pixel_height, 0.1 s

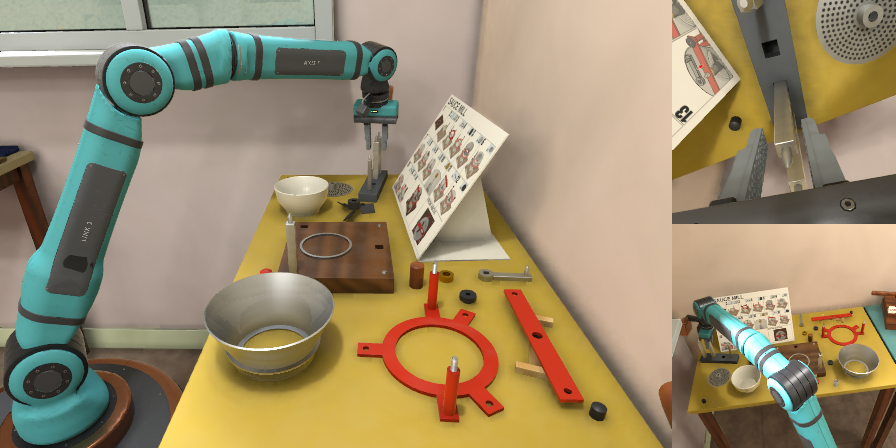R 104 337 1198, 5 98 20, -97 0 24, 31. Base. Camera 455, -1 43 90, 100 2 0

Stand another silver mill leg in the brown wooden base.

R375151098500500500500 B500500500
